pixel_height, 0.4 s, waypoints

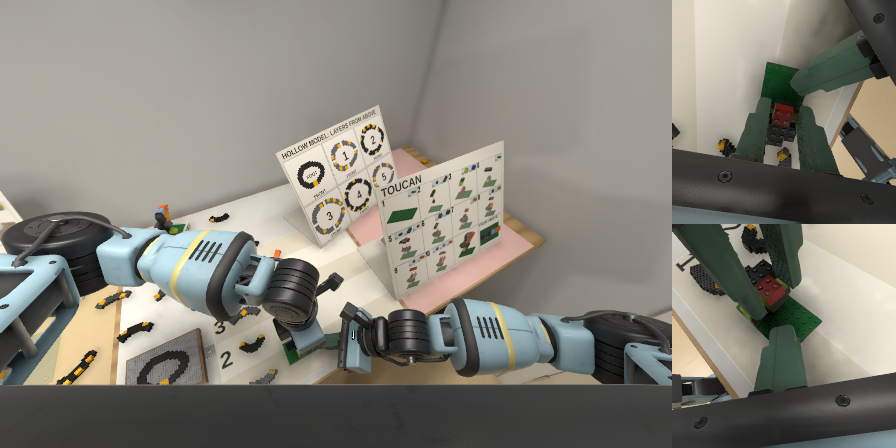R -37 569 157, -80 59 10, 12 0 99, 0. L -66 531 161, -1 100 0, 47 0 -88, 24. Base. Head 0 48. Camera 588, 0 74 67, 100 0 0

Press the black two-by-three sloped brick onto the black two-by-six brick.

R319343011499500498500 L298318103500506500506 B500500500
